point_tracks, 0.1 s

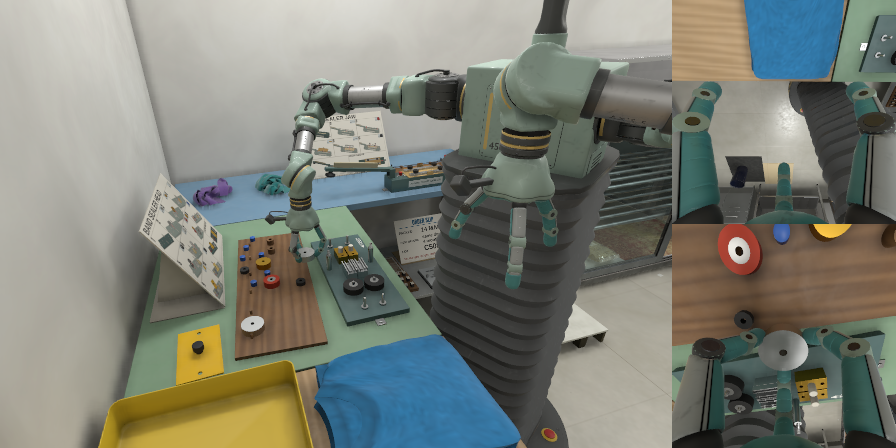R -91 84 1143, 3 89 45, 45 -42 79, 48, tips 0 -32 146, 28 16 146, -27 16 146. L 257 36 592, 4 89 46, -72 -29 63, 142, tips 0 82 147, 71 -41 147, -71 -41 147. Base. Camera 674, -4 -89 -46
0: (300.9, 215.0, 1.089)
1: (297.8, 257.4, 1.117)
2: (309.8, 246.3, 1.170)
3: (0.000, -0.032, 0.146)
4: (0.028, 0.016, 0.146)
5: (-0.027, 0.016, 0.146)
10: (517.5, 172.0, 0.537)
11: (455.1, 230.7, 0.643)
12: (561.9, 266.1, 0.541)
13: (0.000, 0.082, 0.147)
14: (0.071, -0.041, 0.147)
15: (-0.071, -0.041, 0.147)
base: (0.000, 0.000, 0.000)

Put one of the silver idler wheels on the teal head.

0: (316.0, 200.0, 1.149)
1: (312.7, 238.9, 1.186)
2: (324.4, 232.1, 1.221)
3: (0.000, -0.021, 0.143)
4: (0.013, 0.008, 0.141)
5: (-0.014, 0.008, 0.141)
10: (517.7, 172.3, 0.536)
11: (455.2, 231.0, 0.642)
12: (562.1, 266.5, 0.540)
